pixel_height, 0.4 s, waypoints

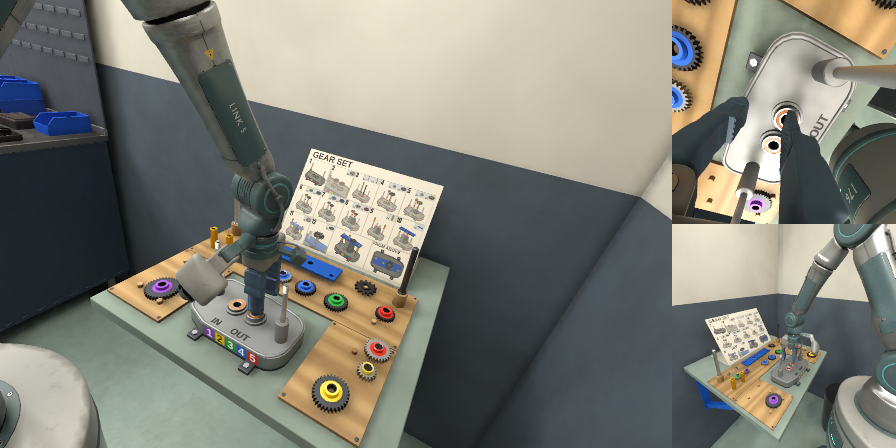R -89 448 475, 1 100 -1, -32 0 -95, 44. Base. Camera 503, 7 45 89, 99 -16 0

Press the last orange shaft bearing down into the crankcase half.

R255313033501500500500 B500500500
